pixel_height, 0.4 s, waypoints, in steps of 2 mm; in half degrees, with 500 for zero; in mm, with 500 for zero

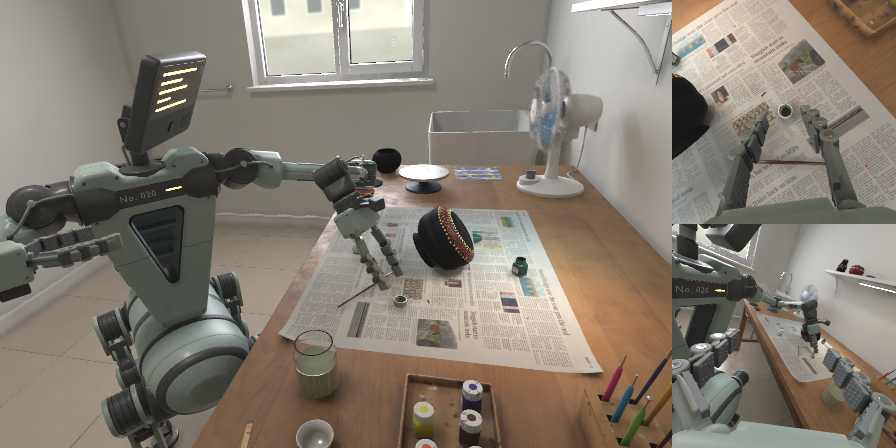R -387 264 593, 67 7 74, 74 -16 -65, 116. L 83 456 743, 45 83 -33, -59 0 -81, 50. Camera 1283, -3 41 91, 100 6 0

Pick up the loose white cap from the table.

R105235510 L399293393500500500491
